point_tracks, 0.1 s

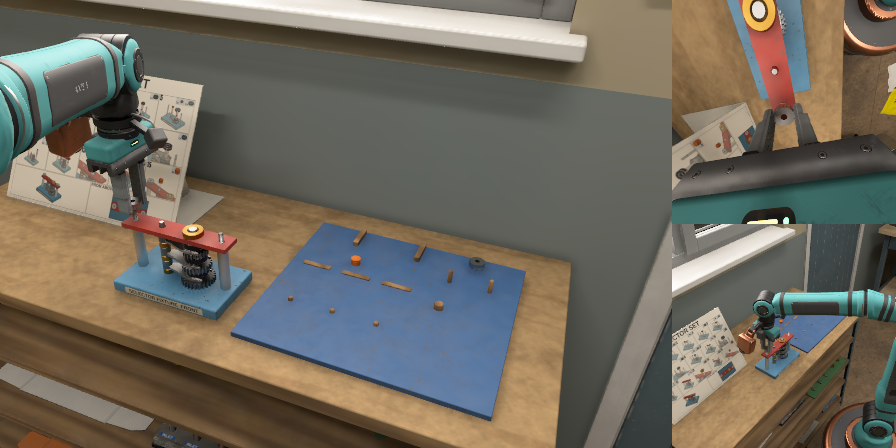R -333 -38 946, -3 85 52, -37 48 -80, 26. Base. Camera 619, 3 -85 -52
0: (119.1, 131.2, 0.883)
1: (140.5, 193.6, 0.964)
2: (122.1, 206.3, 0.927)
base: (0.000, 0.000, 0.000)

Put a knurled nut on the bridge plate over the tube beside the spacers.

0: (119.9, 135.5, 0.886)
1: (139.3, 198.6, 0.964)
2: (124.9, 208.7, 0.935)
